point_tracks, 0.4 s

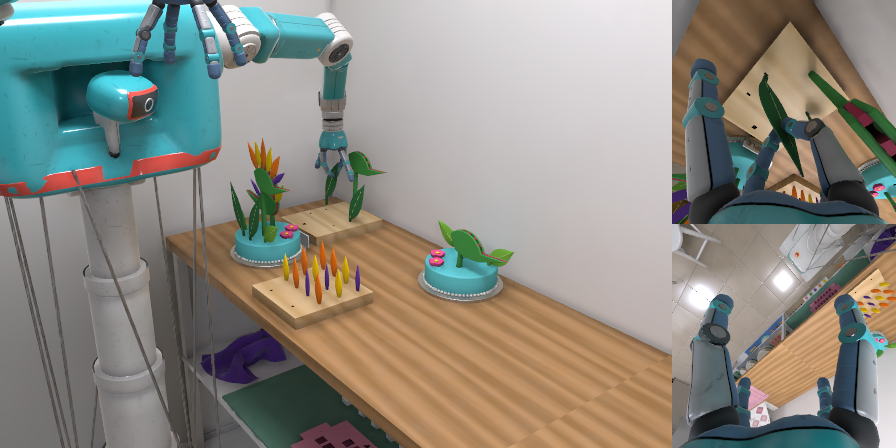R -191 -211 895, 0 93 37, 82 -21 52, 126, tips 0 -73 123, 72 0 123, 0 72 123, -72 0 123. L -5 -144 1946, 2 94 34, 82 -21 53, 0, tips 0 5 122, 86 0 117, 0 -6 123, -85 0 117. Base. Camera 738, -1 -93 -37
0: (181.3, -36.4, 0.850)
1: (134.8, 66.9, 0.856)
2: (239.4, 56.8, 0.933)
3: (0.000, -0.073, 0.123)
4: (0.072, 0.000, 0.123)
5: (0.000, 0.072, 0.123)
6: (-0.072, 0.000, 0.123)
10: (332.1, 130.9, 1.905)
11: (336.0, 171.7, 1.951)
12: (330.2, 173.0, 1.941)
13: (0.000, 0.005, 0.122)
14: (0.086, 0.000, 0.117)
15: (0.000, -0.006, 0.123)
16: (-0.085, 0.000, 0.117)
base: (0.000, 0.000, 0.000)

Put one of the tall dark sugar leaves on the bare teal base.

0: (181.1, -36.3, 0.850)
1: (134.7, 66.9, 0.856)
2: (239.3, 56.8, 0.933)
10: (332.1, 130.3, 1.905)
11: (336.0, 171.2, 1.951)
12: (330.2, 172.4, 1.940)
13: (0.000, -0.014, 0.109)
14: (0.080, 0.000, 0.120)
15: (0.000, 0.020, 0.101)
16: (-0.078, 0.000, 0.121)
